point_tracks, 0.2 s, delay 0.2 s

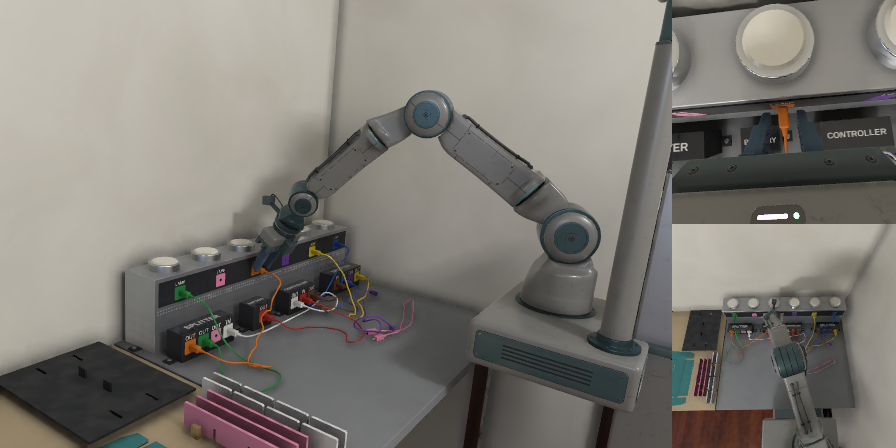R -188 103 1432, -50 73 46, 55 -13 82, 30. Camera 573, 8 -97 -22
0: (283.0, 229.2, 1.377)
1: (254.9, 265.3, 1.411)
2: (267.8, 261.6, 1.452)

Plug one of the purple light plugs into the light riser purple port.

0: (306.9, 229.0, 1.348)
1: (278.7, 265.4, 1.388)
2: (292.5, 262.0, 1.426)
